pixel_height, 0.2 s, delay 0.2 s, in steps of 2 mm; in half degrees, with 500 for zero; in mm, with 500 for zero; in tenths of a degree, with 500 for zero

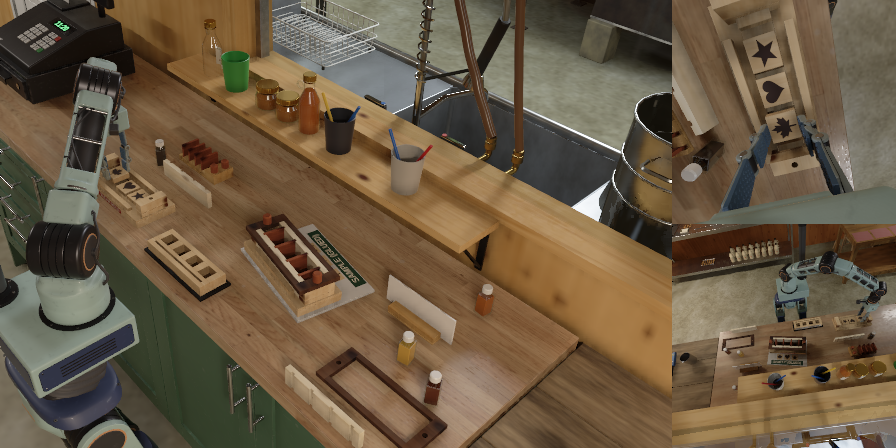R -571 1125 1674, 0 100 0, -73 0 -68, 48. Base. Camera 2103, 3 61 79, 100 -4 0

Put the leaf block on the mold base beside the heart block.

R115168487500500500489
